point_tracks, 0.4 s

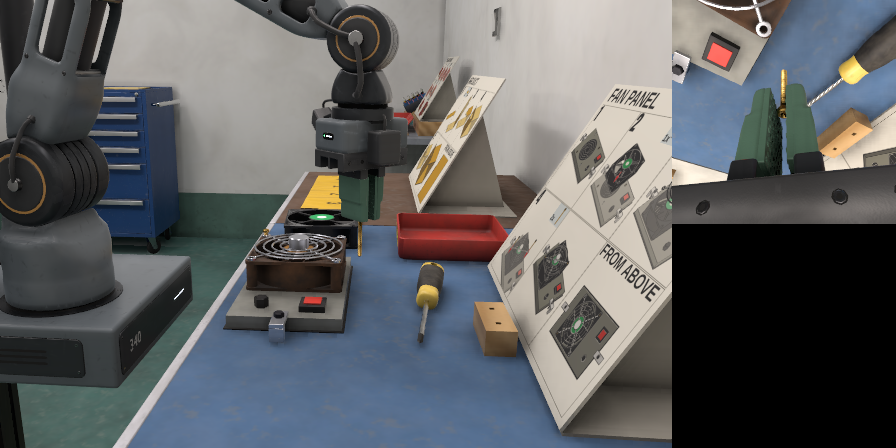R 29 -18 722, -1 97 25, 79 -14 60, 8. Base. Camera 288, 1 -97 -25
0: (361.8, 102.6, 0.693)
1: (350.4, 208.7, 0.714)
2: (368.6, 205.7, 0.731)
base: (0.000, 0.000, 0.000)

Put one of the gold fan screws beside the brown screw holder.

0: (409.1, 112.3, 0.660)
1: (395.5, 222.5, 0.684)
2: (414.9, 220.2, 0.695)
